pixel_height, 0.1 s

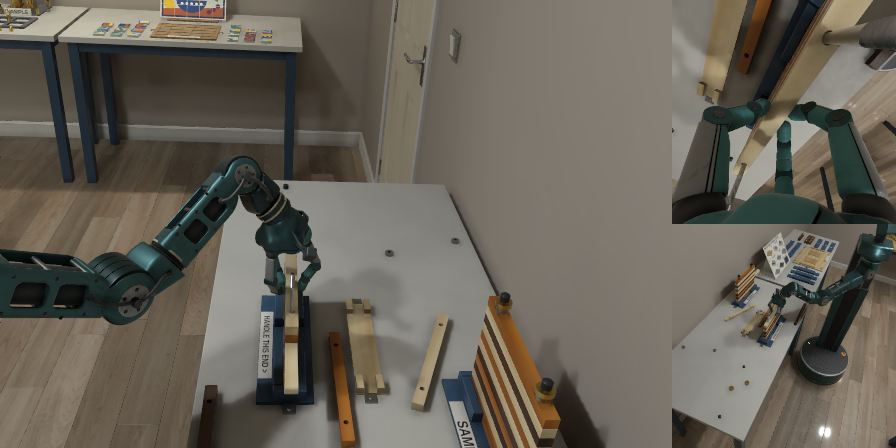R -50 703 984, 6 100 3, -100 6 -6, 19, tips 0 -27 153, 12 7 149, -12 7 149. Base. Camera 864, 3 50 87, 100 -6 0

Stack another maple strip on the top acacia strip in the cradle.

R285283161500500500501t500499500i501501500m499501500 B500500500
